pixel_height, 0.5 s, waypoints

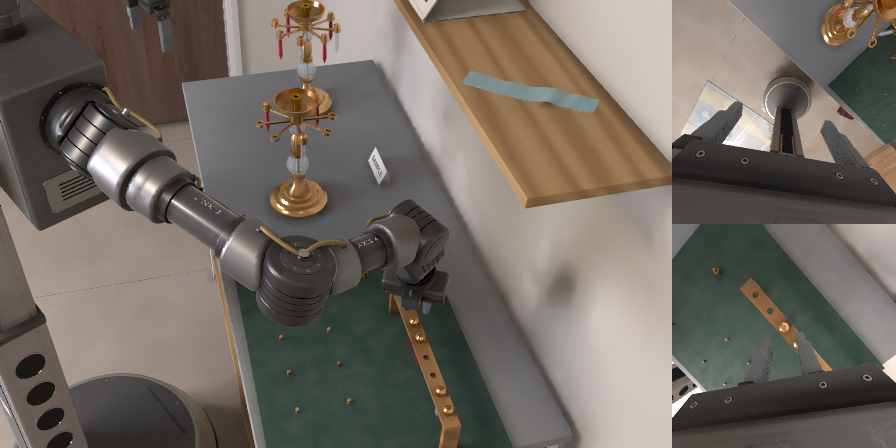R 163 1140 1026, 9 94 32, 96 0 -29, 33. L -367 848 1495, 0 100 0, 65 0 -76, 110. Base. Camera 1312, 1 68 74, 100 -1 0

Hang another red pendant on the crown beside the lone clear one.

R413317108500499499500 L150033464 B500500500
